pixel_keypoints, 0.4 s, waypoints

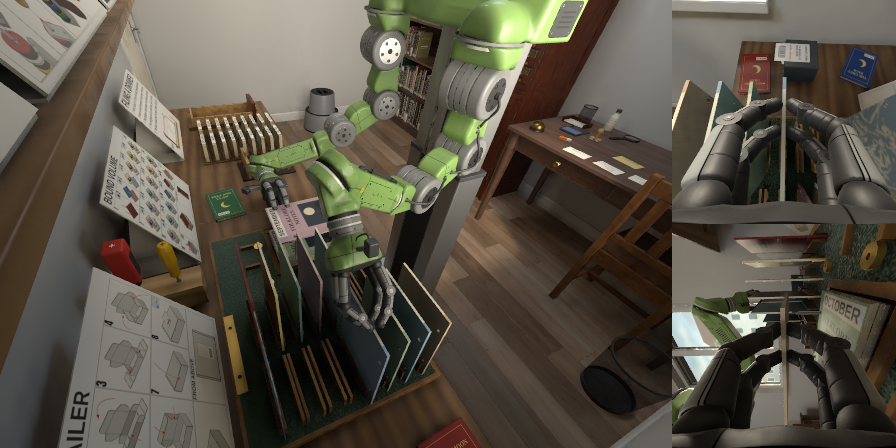R -164 -49 907, 41 62 -67, -5 75 66, 0, tips 19 -7 146, 18 8 146, -18 8 146, -18 -7 146. L 57 162 518, 25 97 -3, -92 23 -33, 3, tips 18 9 147, 18 -9 147, -18 -10 147, -18 10 147. Base. Camera 695, 5 -75 -66

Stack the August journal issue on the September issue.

R435449506445479508445486508t500524485i500466478m500467478r500534477 L514538500527642502537638498t500487494i500517492m500519492r500481492 B500500500
